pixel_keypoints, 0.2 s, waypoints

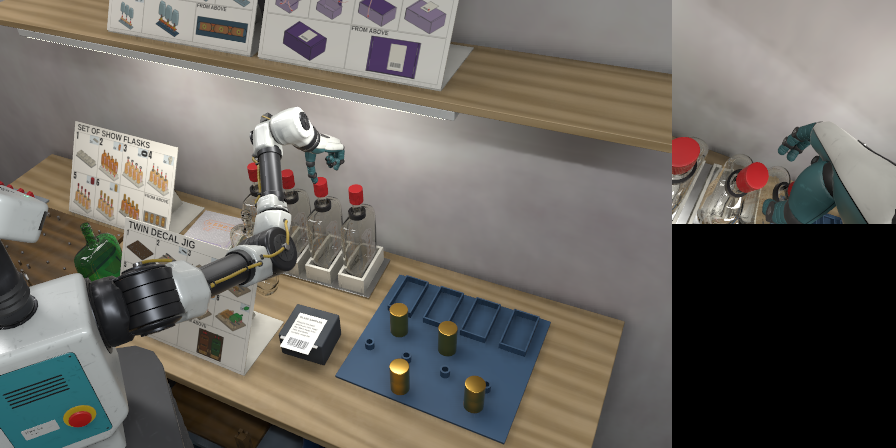R -29 -133 1678, 8 76 64, 63 -54 55, 57, tips 15 11 124, 24 82 125, 6 82 125, -10 40 66, -21 39 59. Base. Camera 1328, -8 -76 -65

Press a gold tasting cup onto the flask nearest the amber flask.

R486362497482436495498409501t500499500i500500500m500500500r500500500l500500499 B500500500
